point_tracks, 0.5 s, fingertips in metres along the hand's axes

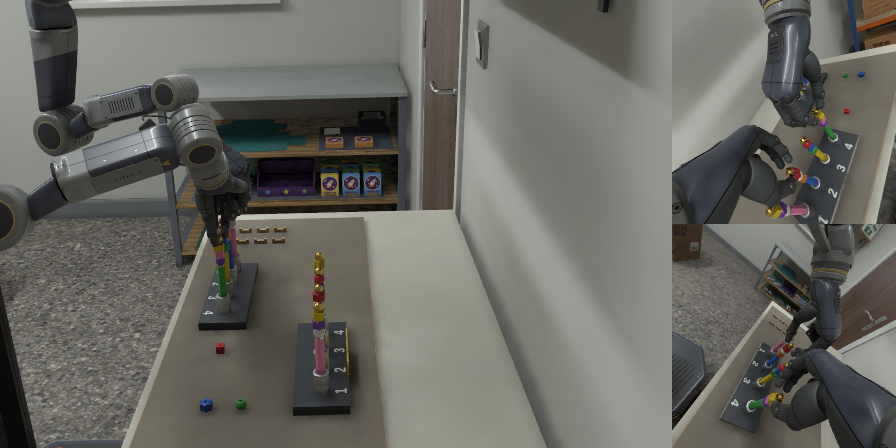R -206 18 1300, 4 92 39, 8 -39 92, 19, tips 15 30 125, 24 63 125, 6 64 125, -10 41 65, -22 40 58. L -208 -26 1402, 2 92 39, -83 -20 52, 18, tips 15 -30 125, 23 -64 126, 6 -63 125, -10 -41 65, -22 -40 59. Base. Camera 1462, -3 -92 -39
0: (209.1, 167.5, 1.253)
1: (213.5, 237.7, 1.282)
2: (218.6, 228.7, 1.317)
3 thumb: (0.015, 0.030, 0.125)
4 index: (0.024, 0.063, 0.125)
5 middle: (0.006, 0.064, 0.125)
6 ring: (-0.010, 0.041, 0.065)
7 little: (-0.022, 0.040, 0.058)
10: (218.6, 147.6, 1.355)
11: (216.5, 207.3, 1.412)
12: (231.8, 211.1, 1.392)
13 thumb: (0.015, -0.030, 0.125)
14 index: (0.023, -0.064, 0.126)
15 middle: (0.006, -0.063, 0.125)
16 ring: (-0.010, -0.041, 0.065)
17 little: (-0.022, -0.040, 0.059)
base: (0.000, 0.000, 0.000)

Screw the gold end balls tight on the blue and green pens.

0: (209.6, 168.5, 1.252)
1: (221.8, 237.3, 1.286)
2: (209.8, 230.9, 1.312)
6 ring: (-0.010, 0.040, 0.066)
7 little: (-0.021, 0.040, 0.059)
10: (218.5, 148.4, 1.355)
11: (213.6, 210.9, 1.399)
12: (234.1, 208.9, 1.405)
16 ring: (-0.010, -0.040, 0.066)
17 little: (-0.022, -0.039, 0.060)
